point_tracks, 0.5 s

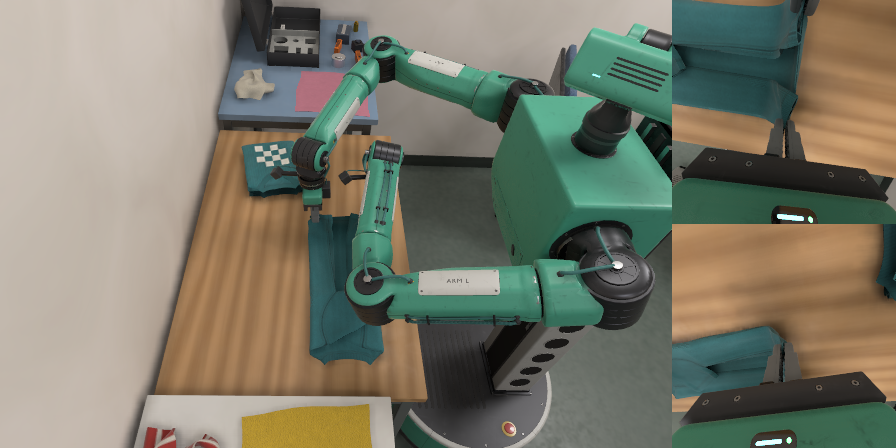R -56 -21 1224, 3 70 71, -1 -71 70, 4. L 90 -19 1233, -14 69 71, 0 -72 70, 5. Base. Camera 999, 5 -65 -76
0: (311.4, 181.6, 1.138)
1: (314.4, 218.5, 1.215)
2: (314.6, 212.2, 1.232)
10: (376.8, 183.2, 1.148)
11: (367.5, 213.0, 1.241)
12: (367.9, 219.3, 1.224)
base: (0.000, 0.000, 0.000)

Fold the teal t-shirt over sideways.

0: (311.5, 180.7, 1.080)
1: (314.8, 217.7, 1.162)
2: (315.0, 212.1, 1.176)
10: (380.3, 182.7, 1.091)
11: (370.2, 212.4, 1.188)
12: (370.7, 219.9, 1.170)
